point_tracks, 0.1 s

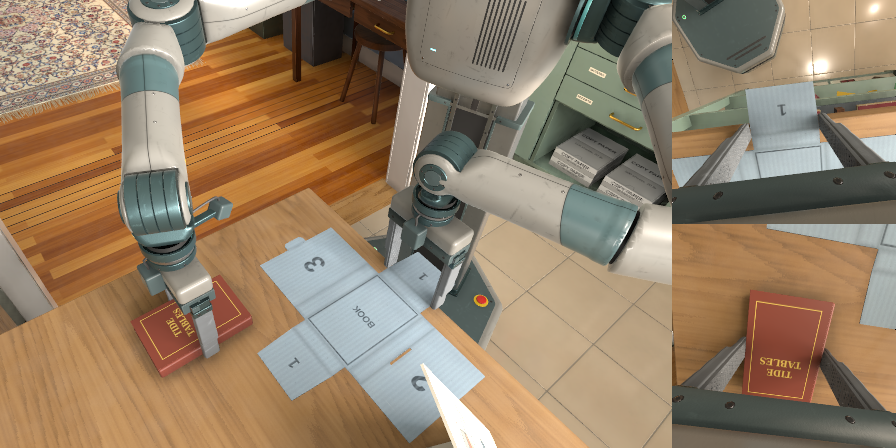R -225 154 746, -5 69 72, 62 58 -52, 105. L 136 97 829, -5 69 72, 64 58 -51, 102. Base. Camera 669, 5 -69 -72
0: (177.4, 273.8, 0.660)
1: (174.1, 294.7, 0.779)
2: (211.0, 349.6, 0.714)
10: (425.6, 231.9, 0.742)
11: (438.8, 301.7, 0.798)
12: (388.4, 257.1, 0.860)
base: (0.000, 0.000, 0.000)

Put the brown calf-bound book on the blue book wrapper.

0: (177.1, 273.0, 0.659)
1: (175.1, 296.1, 0.775)
2: (209.1, 346.6, 0.715)
10: (426.6, 230.9, 0.741)
11: (437.5, 298.8, 0.799)
12: (391.2, 257.9, 0.856)
